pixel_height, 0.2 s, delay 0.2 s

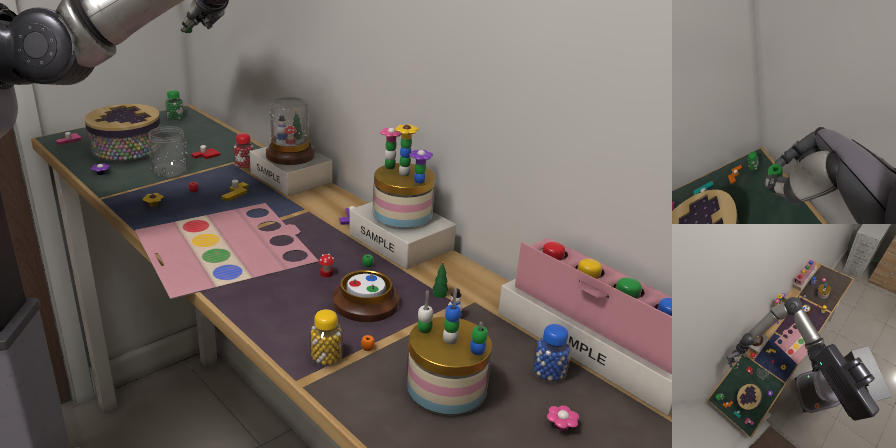R -299 331 1484, -66 70 28, 39 0 92, 5, tips 13 26 104, 13 50 105, 6 37 52, -8 36 47. Base. Camera 609, 0 47 88, 100 -1 0

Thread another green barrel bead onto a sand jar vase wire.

R189025278500500500495t501515495i502486495m500500501r500500500 B482470416
